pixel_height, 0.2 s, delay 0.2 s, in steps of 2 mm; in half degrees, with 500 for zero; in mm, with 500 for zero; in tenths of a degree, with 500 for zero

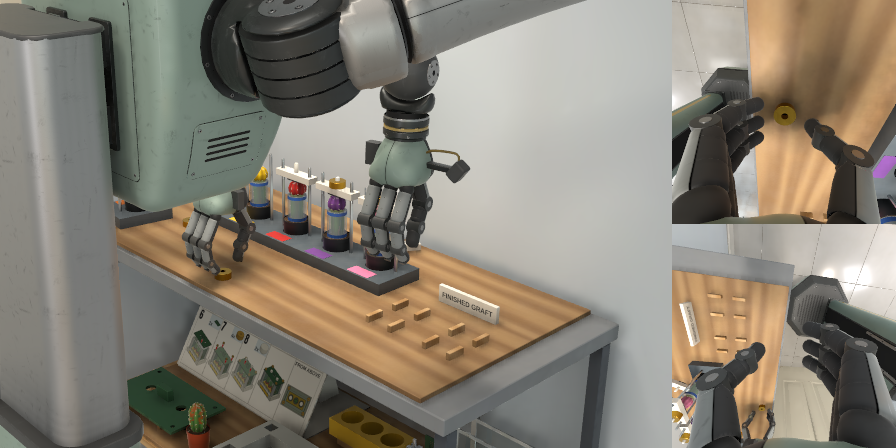R 90 520 1276, -2 100 -4, -57 -4 -82, 44, tips 0 -32 145, 23 29 146, 0 30 147, -23 29 146. L -191 691 1623, -2 100 -3, 73 3 68, 47, tips 0 33 145, 23 -31 147, 0 -31 147, -23 -31 147. Base. Camera 1578, 0 36 93, 100 -1 0

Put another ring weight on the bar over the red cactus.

R400241529500500500501t500500500i500499500m500500500r500500500 L222267433500500500495t500497500i500502500m500501500r500502500 B500500500
